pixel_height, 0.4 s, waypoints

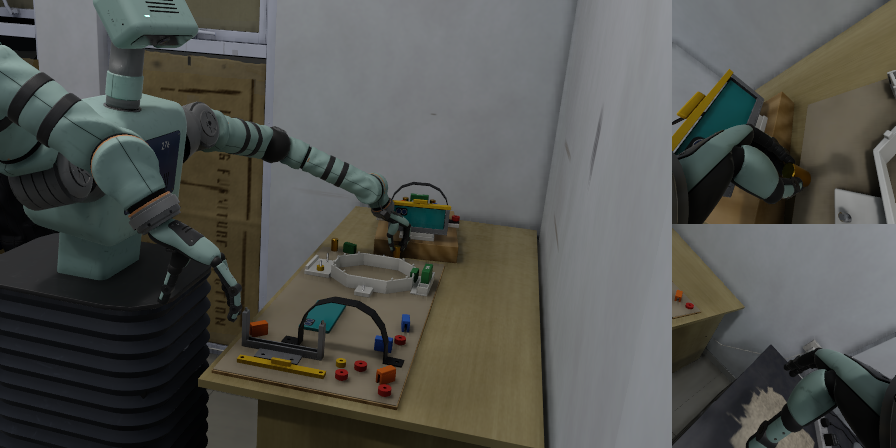R -153 379 816, 0 100 0, 97 0 -26, 81, tips 13 -10 103, 18 89 104, 3 90 105. L 215 641 1829, 0 100 0, -87 0 -49, 13, tips 13 -23 104, 18 -51 106, 3 -48 105. Base. Camera 685, 2 30 95, 100 -6 0

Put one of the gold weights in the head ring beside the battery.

R198303306500500500500 L405240076500516500487t501489498i500506498m500502499 B500500500
